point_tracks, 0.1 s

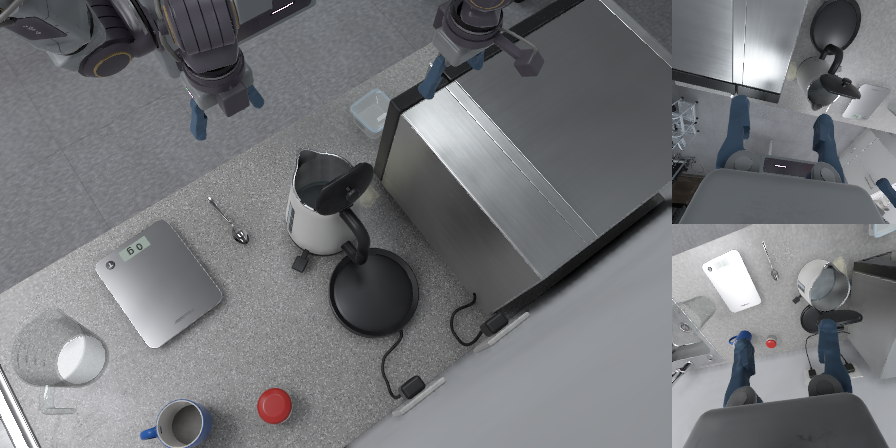R -143 -145 716, -4 35 93, 81 -53 24, 72. L 159 -205 746, -4 36 93, -81 53 -24, 72. Base. Camera 1077, 4 -36 -93
0: (210.5, 53.6, 0.604)
1: (195.6, 129.6, 0.705)
2: (256.0, 95.9, 0.727)
10: (475.7, 10.0, 0.634)
11: (424.8, 89.0, 0.735)
12: (476.1, 57.8, 0.757)
base: (0.000, 0.000, 0.000)

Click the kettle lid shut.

0: (210.0, 53.0, 0.604)
1: (195.1, 129.0, 0.706)
2: (255.4, 95.3, 0.727)
10: (474.8, 9.6, 0.635)
11: (424.1, 88.5, 0.736)
12: (475.4, 57.4, 0.758)
base: (-0.002, 0.000, 0.000)
